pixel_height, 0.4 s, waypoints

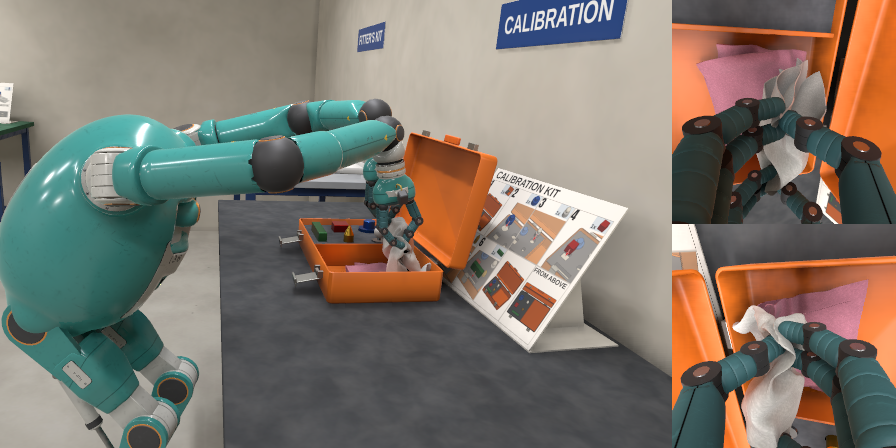R 162 322 1122, 23 97 5, -95 24 -20, 0, tips 0 -8 142, 12 3 144, -12 3 144. L 142 293 1224, 22 97 4, 95 -22 20, 0, tips 0 4 142, 12 -7 143, -12 -5 145. Base. Camera 441, 2 25 97, 100 -7 0

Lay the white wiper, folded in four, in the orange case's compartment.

R368253091497500518500t500523486i500481489m500480488 L358233106496500517501t500477485i500516492m500521489 B500500500
